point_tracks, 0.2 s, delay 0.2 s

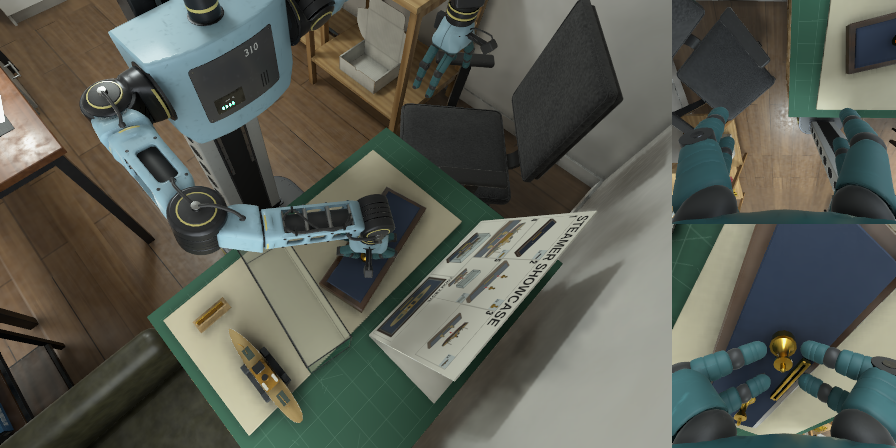R 71 63 891, 0 35 94, -100 -4 2, 29, tips 18 -22 109, 19 22 109, -19 22 109, -19 -21 109. L 242 -344 840, 0 44 90, -72 62 -30, 112, tips 19 66 131, 19 -66 131, -19 -66 131, -19 66 131. Base. Camera 1687, 0 -44 -90
0: (368.5, 233.3, 0.779)
1: (374.5, 249.6, 0.891)
2: (354.4, 248.8, 0.892)
3: (0.018, -0.022, 0.109)
4: (0.019, 0.022, 0.109)
5: (-0.019, 0.022, 0.109)
6: (-0.019, -0.021, 0.109)
10: (456.9, 23.1, 0.732)
11: (422.4, 86.6, 0.820)
12: (459.1, 57.9, 0.860)
13: (0.019, 0.066, 0.131)
14: (0.019, -0.066, 0.131)
15: (-0.019, -0.066, 0.131)
16: (-0.019, 0.066, 0.131)
base: (0.000, 0.000, 0.000)

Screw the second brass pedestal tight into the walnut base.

0: (368.5, 233.3, 0.779)
1: (372.0, 249.5, 0.891)
2: (356.9, 248.9, 0.892)
3: (0.019, -0.015, 0.109)
4: (0.019, 0.016, 0.109)
5: (-0.019, 0.015, 0.109)
6: (-0.019, -0.015, 0.109)
